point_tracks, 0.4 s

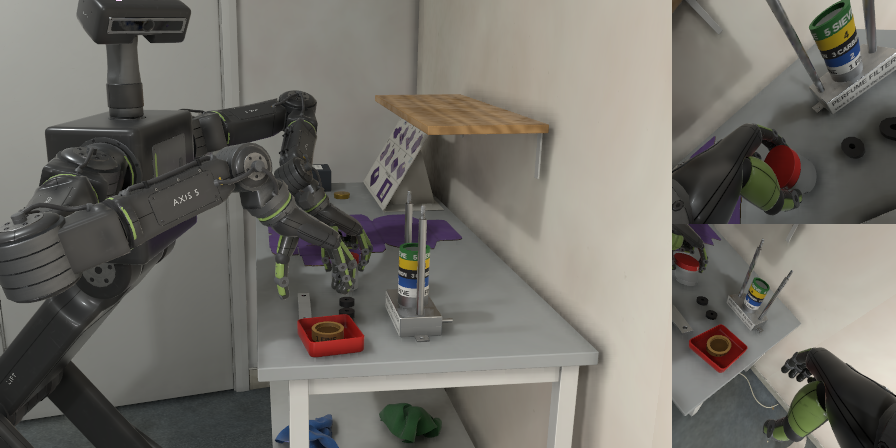R -37 95 1108, 1 96 27, 92 -11 37, 71, tips 15 4 124, 21 90 126, 4 90 125, -12 90 122, -27 90 109. L 19 88 1569, 1 96 28, -99 4 -11, 53, tips 15 -12 125, 24 -80 126, 6 -80 125, -10 -40 66, -21 -39 59. Base. Camera 558, 0 -96 -27
0: (309.2, 209.2, 1.076)
1: (282.2, 289.8, 1.091)
2: (338.0, 281.3, 1.125)
3: (0.015, 0.004, 0.124)
4: (0.021, 0.090, 0.126)
5: (0.004, 0.090, 0.125)
6: (-0.012, 0.090, 0.122)
7: (-0.027, 0.090, 0.109)
10: (343.5, 210.0, 1.535)
11: (327.1, 264.6, 1.565)
12: (360.8, 262.9, 1.573)
13: (0.015, -0.012, 0.125)
14: (0.024, -0.080, 0.126)
15: (0.006, -0.080, 0.125)
16: (-0.010, -0.040, 0.066)
17: (-0.021, -0.039, 0.059)
base: (0.000, 0.000, 0.000)

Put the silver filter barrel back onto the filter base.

0: (309.2, 209.2, 1.075)
1: (282.2, 289.8, 1.091)
2: (338.0, 281.3, 1.125)
6: (-0.012, 0.091, 0.122)
7: (-0.028, 0.092, 0.109)
10: (343.5, 210.0, 1.535)
11: (331.2, 264.4, 1.566)
12: (356.7, 263.1, 1.571)
13: (0.017, -0.036, 0.120)
14: (0.023, -0.068, 0.123)
15: (0.006, -0.067, 0.122)
16: (-0.010, -0.040, 0.060)
17: (-0.020, -0.040, 0.055)
